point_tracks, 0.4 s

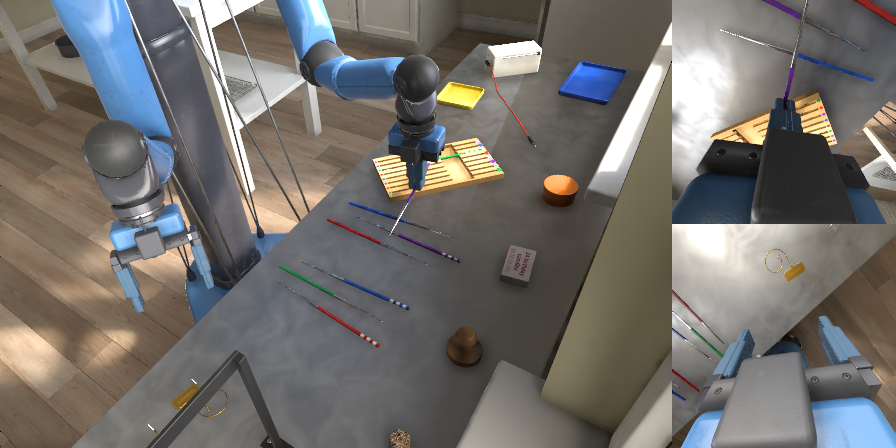R -244 98 737, 20 88 42, -93 31 -21, 94. L 161 -85 974, 12 71 69, -89 -23 39, 4. Camera 683, -10 -72 -69
0: (143.6, 217.5, 0.686)
1: (209.7, 275.7, 0.749)
2: (134.3, 301.3, 0.725)
10: (415.7, 129.2, 0.891)
11: (410.2, 179.1, 0.979)
12: (421.7, 181.5, 0.969)

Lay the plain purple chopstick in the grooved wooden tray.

10: (445.3, 113.6, 0.932)
11: (441.2, 161.2, 1.022)
12: (447.4, 165.9, 1.008)
